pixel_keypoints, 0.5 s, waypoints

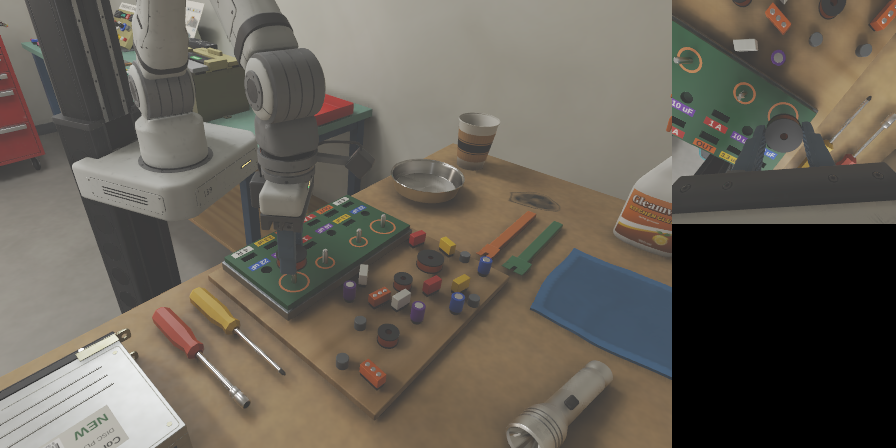R -60 40 581, -3 84 55, -9 54 -83, 41. Camera 443, 2 -83 -55

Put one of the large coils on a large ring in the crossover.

R454444522460542512454576527
